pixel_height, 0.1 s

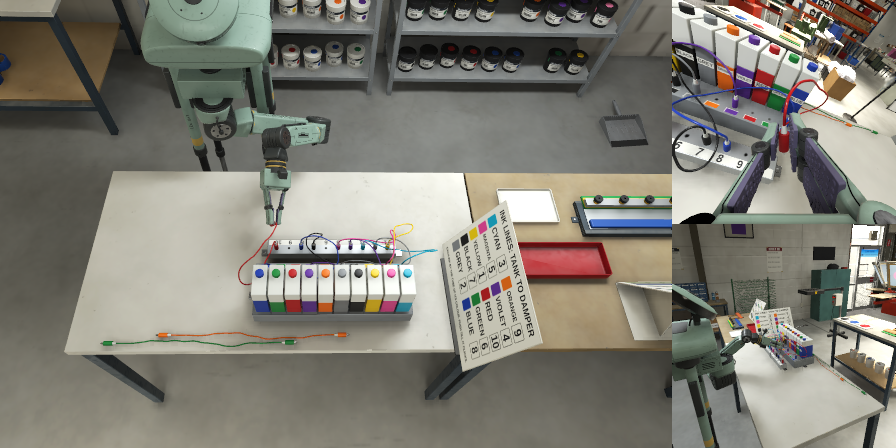R -151 1255 754, -1 45 -89, -92 -35 -17, 12. Base. Camera 1434, 2 86 51, 100 -3 0

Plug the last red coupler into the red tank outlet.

R285232169484508477488 B500500500
